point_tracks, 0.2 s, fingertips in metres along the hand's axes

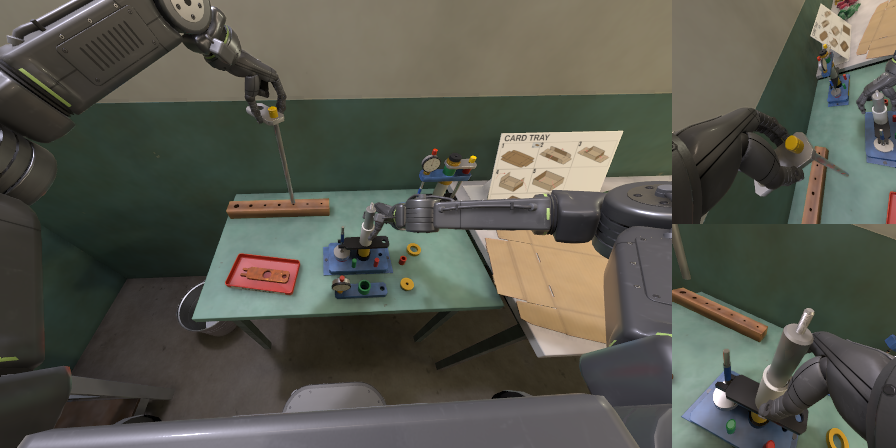R 97 7 653, -39 58 71, -4 -78 62, 64, tips 13 1 105, 20 78 105, 5 77 106, -8 34 55, -18 33 49. L -141 -235 476, 0 64 77, -68 56 -47, 35, tips 14 -14 105, 20 -61 105, 6 -61 105, -8 -36 47, -18 -35 43. Base. Head -3 50. Camera 687, 0 -64 -77
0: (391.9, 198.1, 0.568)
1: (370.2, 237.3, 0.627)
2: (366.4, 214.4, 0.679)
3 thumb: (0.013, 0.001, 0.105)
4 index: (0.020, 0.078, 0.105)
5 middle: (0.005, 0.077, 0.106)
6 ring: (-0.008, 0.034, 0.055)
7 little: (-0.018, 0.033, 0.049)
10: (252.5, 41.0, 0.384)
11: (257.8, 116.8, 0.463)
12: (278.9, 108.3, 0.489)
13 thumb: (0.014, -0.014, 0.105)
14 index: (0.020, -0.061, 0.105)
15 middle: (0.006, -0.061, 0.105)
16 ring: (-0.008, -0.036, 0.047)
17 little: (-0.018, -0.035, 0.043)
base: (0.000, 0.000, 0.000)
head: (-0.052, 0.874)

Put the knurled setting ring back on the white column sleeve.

0: (400.6, 198.0, 0.567)
1: (378.1, 237.2, 0.626)
2: (373.7, 214.3, 0.679)
3 thumb: (0.013, 0.000, 0.105)
6 ring: (-0.008, 0.034, 0.056)
10: (252.4, 39.9, 0.383)
11: (260.7, 114.9, 0.466)
12: (276.0, 108.7, 0.484)
13 thumb: (0.018, -0.053, 0.090)
14 index: (0.017, -0.042, 0.099)
15 middle: (0.004, -0.043, 0.098)
head: (-0.051, 0.874)
